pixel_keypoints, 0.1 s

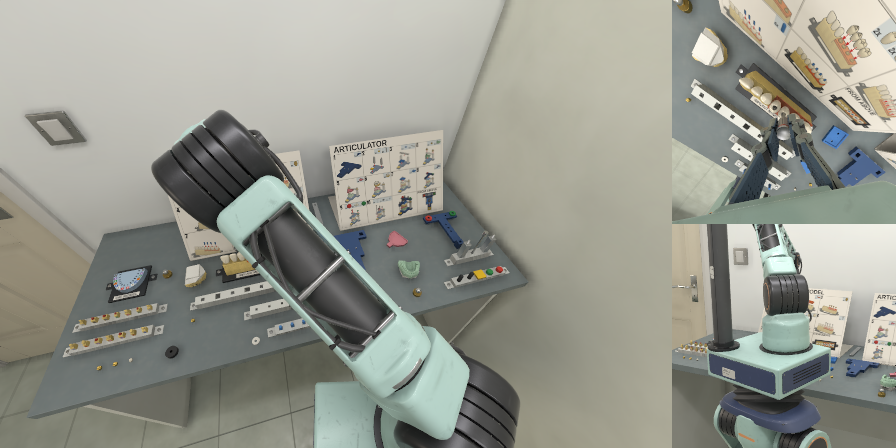R -249 43 779, 1 68 74, 34 -69 63, 16. Base. Camera 741, 0 -67 -74

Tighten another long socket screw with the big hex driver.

R404476496414523503416516491 B500500500
